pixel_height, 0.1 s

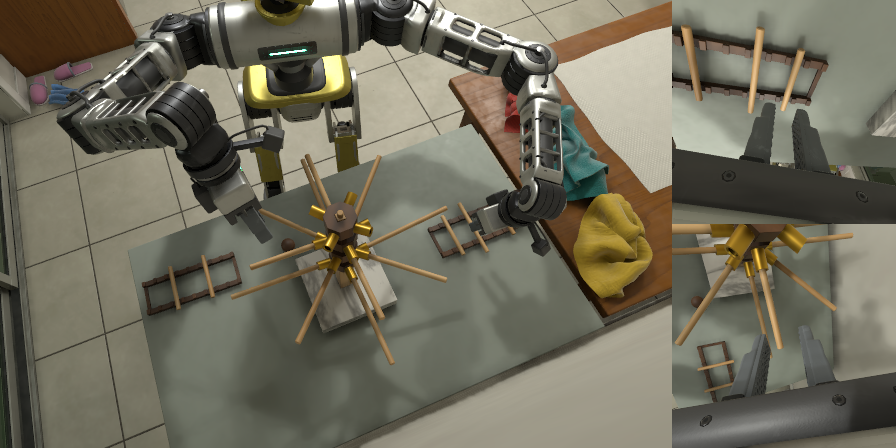R -140 604 274, 28 92 -26, 43 -36 -83, 30. L 278 884 398, -23 95 21, -92 -14 -38, 19. Base. Camera 1005, -4 91 42, 100 4 0

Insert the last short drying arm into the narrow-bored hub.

R258225401500500500500 L483224083513502491500
